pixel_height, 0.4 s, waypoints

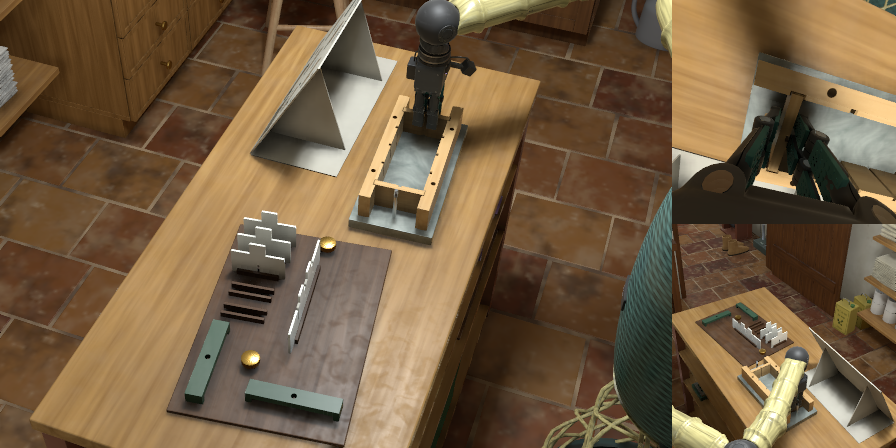R 215 1339 1624, -1 100 1, -29 0 -96, 20. Camera 1415, 1 72 70, 100 -2 0

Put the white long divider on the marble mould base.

R427108094500500500501
